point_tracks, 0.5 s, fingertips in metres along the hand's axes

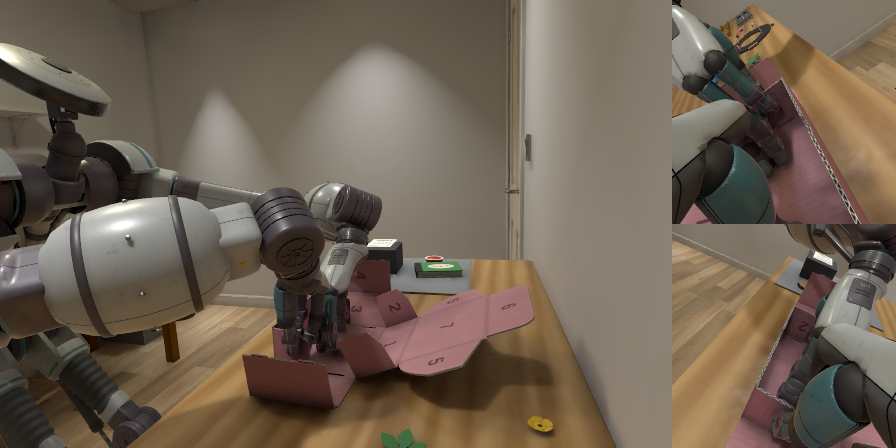R -66 195 692, -11 96 24, 36 -19 91, 0, tips 22 50 152, 29 67 154, 7 67 154. L -4 206 800, 5 99 16, 33 -17 93, 64, tips 21 -17 152, 31 -104 154, 5 -100 154. Base. Camera 351, -6 -99 -16
0: (301.5, 273.4, 0.663)
1: (292.2, 344.2, 0.683)
2: (297.6, 338.8, 0.701)
3 thumb: (0.022, 0.050, 0.152)
4 index: (0.029, 0.067, 0.154)
5 middle: (0.007, 0.067, 0.154)
10: (329.6, 270.3, 0.781)
11: (340.1, 322.7, 0.839)
12: (325.5, 340.8, 0.760)
13 thumb: (0.021, -0.017, 0.152)
14 index: (0.031, -0.104, 0.154)
15 middle: (0.005, -0.100, 0.154)
base: (0.000, 0.000, 0.000)

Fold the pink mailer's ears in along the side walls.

0: (305.2, 279.6, 0.665)
1: (294.7, 350.3, 0.683)
2: (300.1, 344.9, 0.701)
3 thumb: (0.024, 0.071, 0.144)
4 index: (0.029, 0.054, 0.149)
5 middle: (0.006, 0.061, 0.151)
10: (327.6, 238.7, 0.773)
11: (339.9, 292.9, 0.835)
12: (322.6, 309.9, 0.748)
13 thumb: (0.021, -0.011, 0.153)
14 index: (0.030, -0.105, 0.155)
15 middle: (0.006, -0.106, 0.154)
